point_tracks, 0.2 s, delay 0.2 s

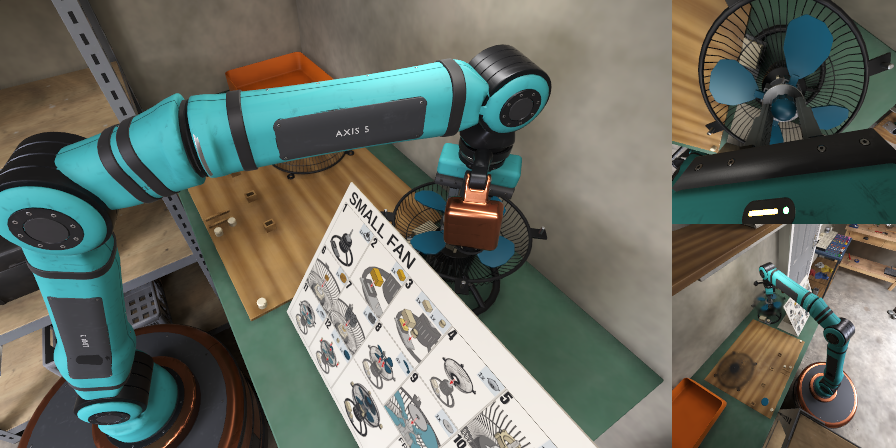R 214 -16 615, 5 66 75, 93 24 -27, 33. Base. Camera 637, -5 -67 -74
0: (480.0, 156.5, 0.525)
1: (446.2, 209.7, 0.622)
2: (478.4, 217.1, 0.608)
base: (0.000, 0.000, 0.000)

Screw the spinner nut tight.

0: (479.8, 156.9, 0.525)
1: (456.5, 211.1, 0.619)
2: (467.5, 216.4, 0.610)
